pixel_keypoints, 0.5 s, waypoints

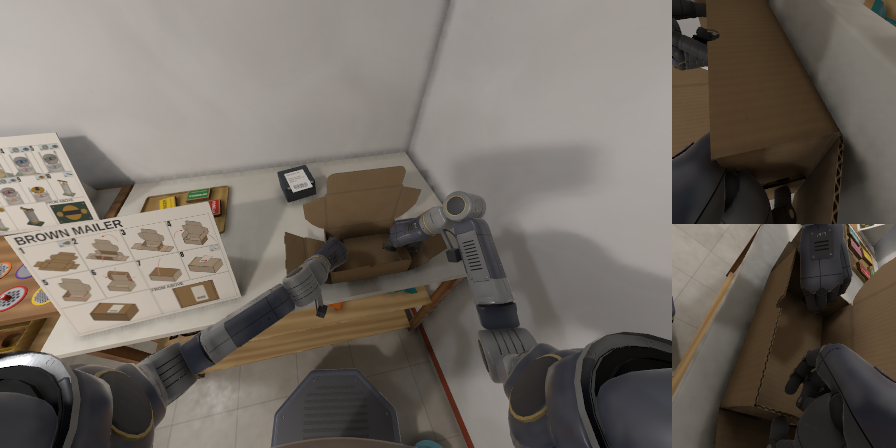R 198 81 684, 13 50 85, -99 1 14, 14, tips 17 27 106, 17 67 108, 7 43 74, -10 40 67, -21 39 59. L -27 85 714, -30 -15 94, -92 29 -25, 0, tips 15 -36 106, 20 -50 105, 6 -48 65, -10 -42 56, -22 -42 51. Base. Camera 623, 0 -64 -77

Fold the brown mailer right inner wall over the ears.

R585484421581522430566518434t500499500i500500500m500500500r500500499l500500500 L502556515487541511493538512t506478486i504518487m500502500r500500500l500500500 B500500500
